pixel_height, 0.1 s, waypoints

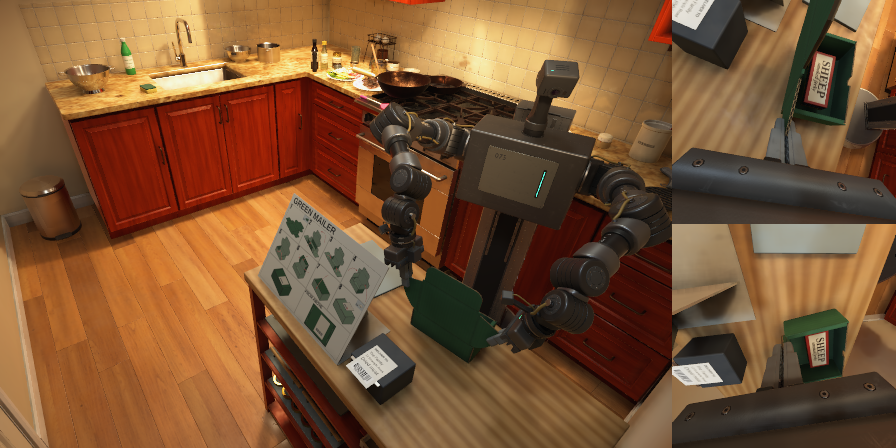R 215 778 823, 18 97 -19, 72 0 70, 2. L 402 794 641, -38 86 34, 68 1 74, 2. Base. Camera 924, 2 58 81, 100 -3 0

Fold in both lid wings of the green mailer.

R410278145500533499498 L495335129501467500498 B500500500
